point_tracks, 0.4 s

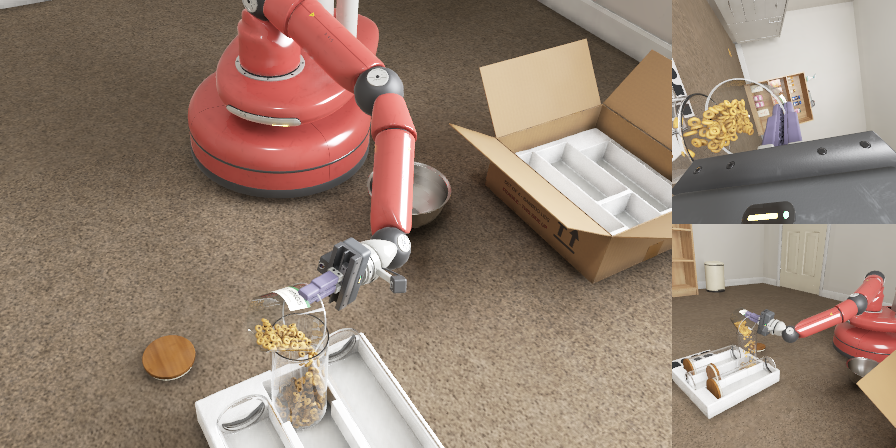R -46 113 1089, -64 31 -71, 23 -80 -56, 3. Camera 1138, 3 -74 -67
0: (352.8, 267.8, 1.174)
1: (304.1, 300.2, 1.095)
2: (307.1, 289.4, 1.083)

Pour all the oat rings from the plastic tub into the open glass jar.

0: (354.6, 271.5, 1.183)
1: (307.4, 299.0, 1.099)
2: (311.0, 289.2, 1.088)
